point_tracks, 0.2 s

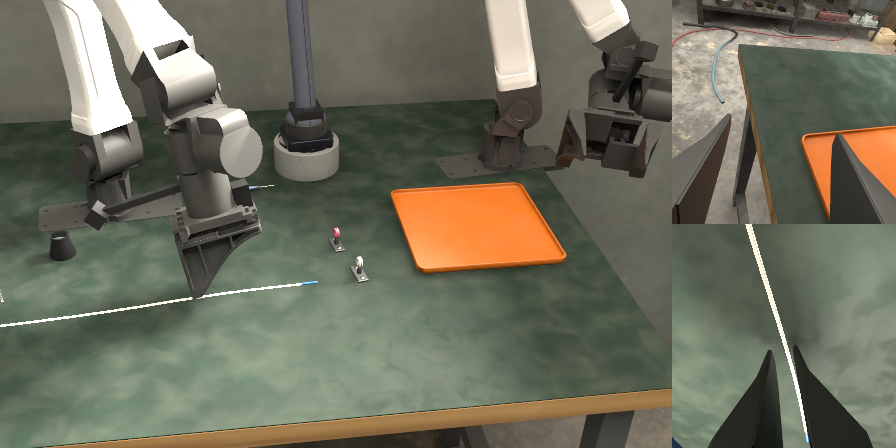R -172 76 1032, 20 91 36, -24 -32 92, 15. L 365 -89 1111, -21 77 -60, -98 -16 14, 75. Camera 642, 1 -84 -54
0: (167.4, 194.7, 0.989)
1: (195.5, 291.1, 1.016)
2: (193.1, 280.1, 1.048)
10: (614.5, 93.3, 1.183)
11: (576.5, 150.0, 1.118)
12: (650.6, 160.8, 1.105)

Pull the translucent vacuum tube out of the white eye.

0: (167.6, 194.7, 0.989)
1: (196.1, 293.1, 1.010)
2: (192.8, 278.0, 1.054)
10: (614.5, 93.3, 1.183)
11: (576.5, 150.1, 1.118)
12: (650.5, 160.8, 1.105)
